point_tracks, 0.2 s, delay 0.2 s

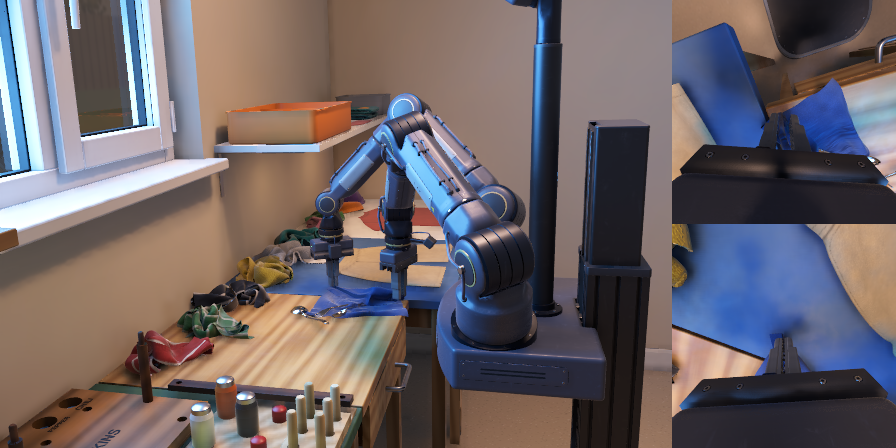R -7 158 1821, 4 97 23, 96 -10 25, 2. L 163 177 1699, 4 97 23, -59 21 -78, 16. Base. Camera 1353, -4 -97 -23
0: (330.4, 238.1, 1.794)
1: (328.5, 280.8, 1.818)
2: (336.1, 279.8, 1.824)
10: (397.6, 247.0, 1.672)
11: (394.8, 294.1, 1.685)
12: (402.1, 290.1, 1.713)
base: (0.000, 0.000, 0.000)

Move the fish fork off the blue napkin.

0: (330.3, 238.1, 1.794)
1: (328.7, 280.7, 1.818)
2: (335.7, 279.8, 1.823)
10: (396.5, 242.6, 1.665)
11: (393.1, 290.2, 1.676)
12: (400.9, 285.9, 1.708)
